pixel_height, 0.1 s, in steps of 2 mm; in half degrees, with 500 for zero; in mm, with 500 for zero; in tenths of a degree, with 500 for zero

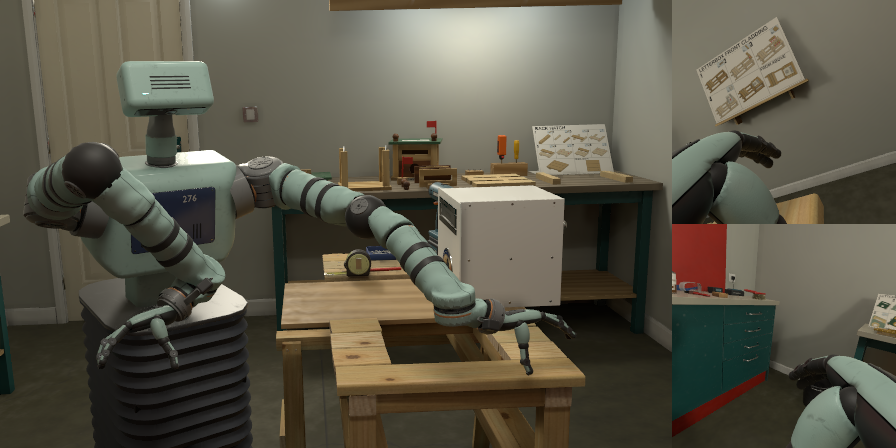R -341 447 1069, 4 75 -66, -94 -19 -27, 81, tips 13 -19 99, 18 97 99, 3 98 101. L 381 488 1177, 55 82 -19, -79 44 -42, 81, tips 13 16 100, 18 -94 101, 3 -95 102. Base. Camera 1337, -1 20 98, 100 3 0

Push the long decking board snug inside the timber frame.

R138364445t499500500i500500500m500500500 L549351425t500499500m501500499 B500500500
